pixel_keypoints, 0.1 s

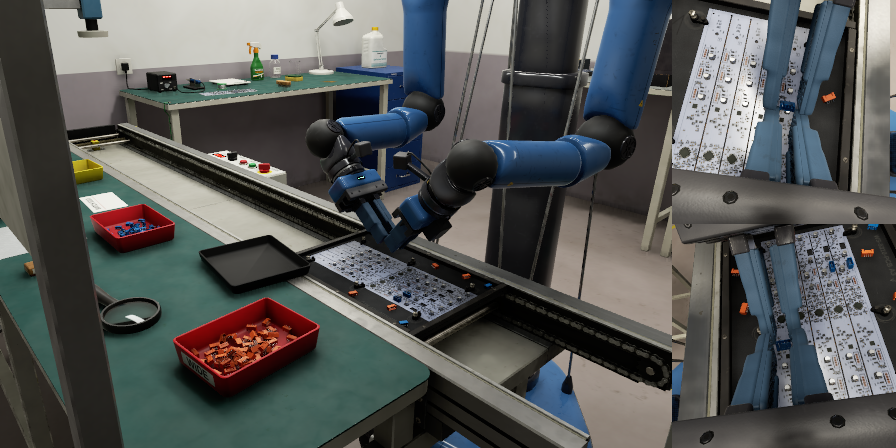R 89 16 994, 50 81 -30, -76 24 -61, 16. L 108 31 977, -42 53 74, 76 -24 60, 11. Base. Camera 1215, 0 -93 -37

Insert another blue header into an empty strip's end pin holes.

R514430501553505503539511502 L598468497565524493557527500 B500500500
